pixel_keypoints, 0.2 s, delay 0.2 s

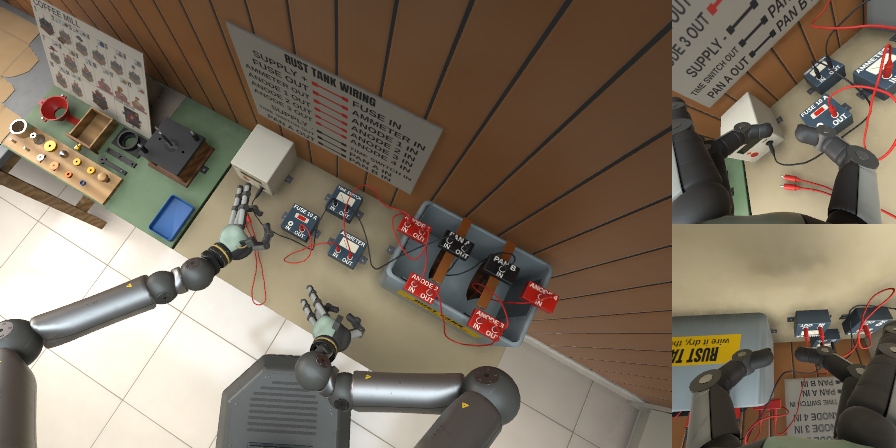R 19 226 1034, 28 -32 91, -89 -44 12, 22, tips 0 -21 129, 23 103 129, 0 19 131, -23 103 129. L -187 -15 1067, 58 -56 59, 42 83 38, 23, tips 0 21 129, 23 -103 129, 0 -19 130, -23 -98 133. Base. Camera 1969, -1 -27 -96

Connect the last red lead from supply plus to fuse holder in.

R493669500513634501500624500t500500500i500500500m500500500r500501499 L396530500432498499426482501t500500500i500500500m500499500r500496496 B546602456
